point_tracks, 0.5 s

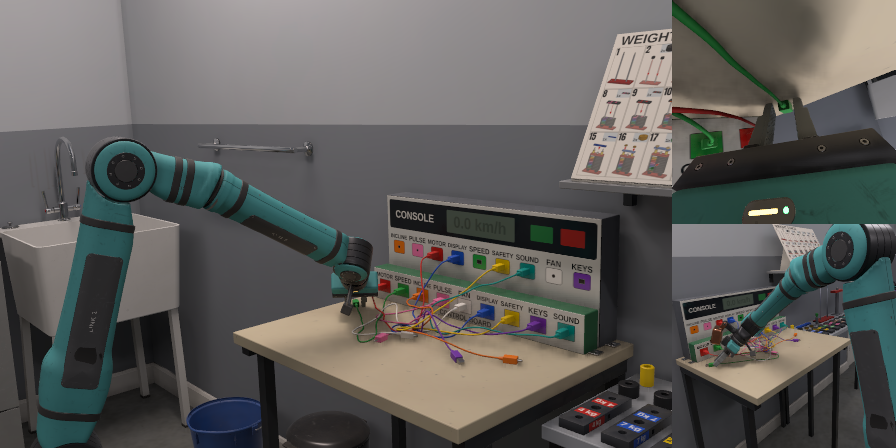R 51 198 1801, 5 53 85, -100 4 4, 26. Camera 531, -4 -98 -18
0: (353.5, 279.1, 1.699)
1: (364.0, 300.7, 1.800)
2: (346.0, 301.2, 1.802)

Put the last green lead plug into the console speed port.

0: (355.0, 277.1, 1.715)
1: (363.6, 298.6, 1.817)
2: (345.7, 299.3, 1.817)
